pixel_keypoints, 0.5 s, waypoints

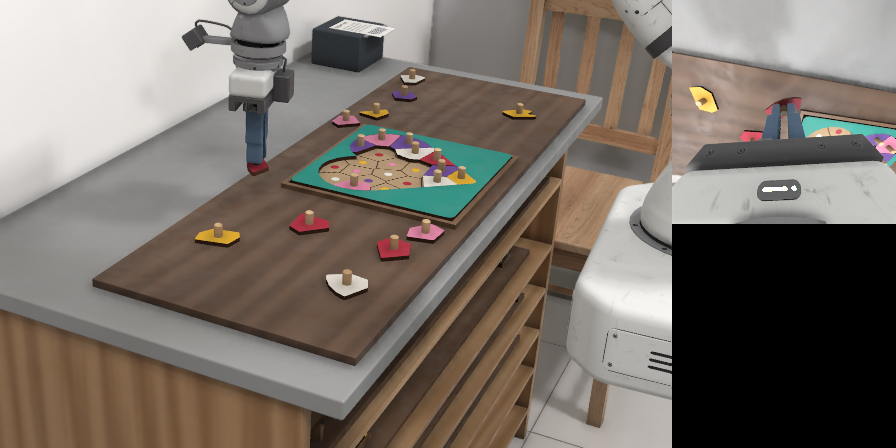R -105 -96 1440, -5 90 44, 19 -42 89, 9. Camera 617, 4 -90 -44

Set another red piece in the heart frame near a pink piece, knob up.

R491240549480368551494362544
